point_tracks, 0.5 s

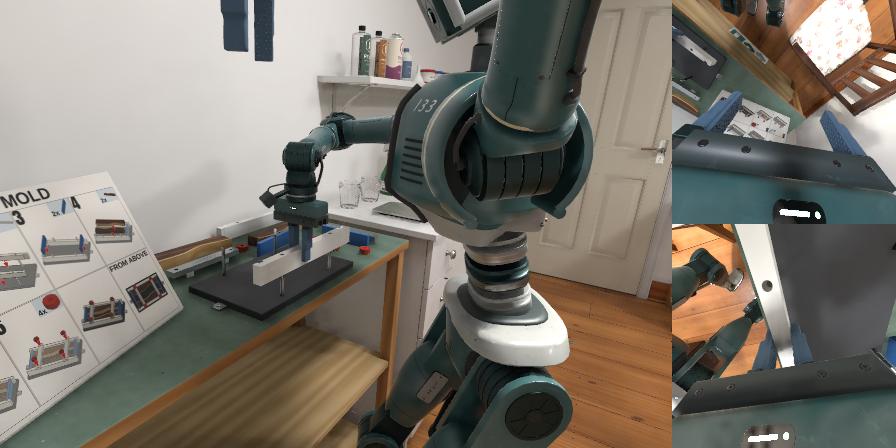R -77 65 935, -3 96 27, -84 -17 51, 20. L -86 -183 440, -4 96 28, -4 28 -96, 110. Base. Camera 1262, 4 -96 -28
0: (299.8, 198.9, 0.903)
1: (306.7, 255.0, 0.925)
2: (292.0, 251.2, 0.945)
10: (249.2, -94.2, 0.406)
11: (233.6, 34.9, 0.377)
12: (263.7, 49.9, 0.502)
base: (0.000, 0.000, 0.000)

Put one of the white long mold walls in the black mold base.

0: (299.7, 202.0, 0.904)
1: (303.0, 256.9, 0.932)
2: (295.6, 255.0, 0.942)
